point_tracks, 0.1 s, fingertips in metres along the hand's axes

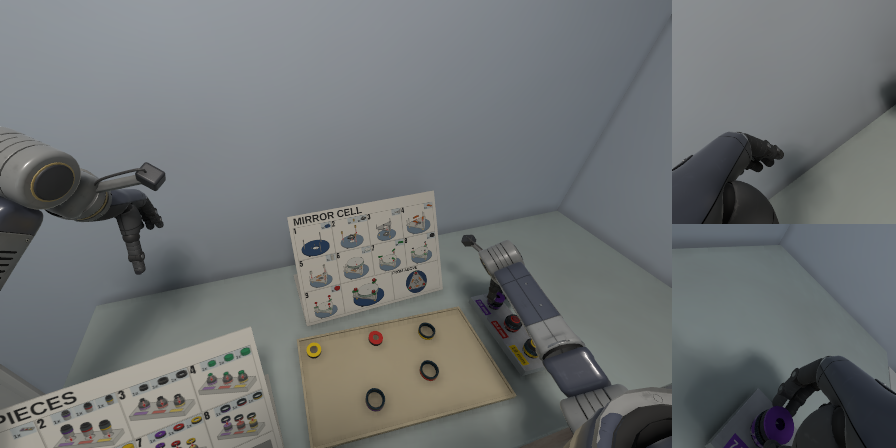R 439 194 797, 0 78 63, 89 -29 35, 30, tips 14 24 124, 24 68 125, 6 68 125, -10 43 56, -22 42 51. L -332 33 519, 0 78 63, 24 61 -76, 96, tips 15 12 123, 21 -106 124, 4 -106 125, -13 -107 122, -28 -104 102. Base. Camera 717, 0 -78 -63
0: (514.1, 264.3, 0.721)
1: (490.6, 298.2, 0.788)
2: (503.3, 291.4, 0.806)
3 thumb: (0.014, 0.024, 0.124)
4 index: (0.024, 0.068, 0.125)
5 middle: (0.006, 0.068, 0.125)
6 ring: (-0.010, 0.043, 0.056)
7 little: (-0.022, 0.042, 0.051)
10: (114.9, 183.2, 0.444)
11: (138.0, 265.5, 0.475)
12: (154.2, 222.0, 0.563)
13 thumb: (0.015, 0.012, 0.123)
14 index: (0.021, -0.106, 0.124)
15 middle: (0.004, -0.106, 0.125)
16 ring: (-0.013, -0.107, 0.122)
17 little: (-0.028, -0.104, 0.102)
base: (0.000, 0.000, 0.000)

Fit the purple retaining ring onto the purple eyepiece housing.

0: (513.5, 264.4, 0.722)
1: (490.6, 295.1, 0.797)
2: (503.4, 294.7, 0.798)
3 thumb: (0.016, 0.040, 0.119)
4 index: (0.023, 0.060, 0.123)
5 middle: (0.005, 0.060, 0.122)
7 little: (-0.021, 0.042, 0.051)
10: (115.2, 183.0, 0.444)
11: (138.4, 265.3, 0.475)
12: (154.5, 221.8, 0.563)
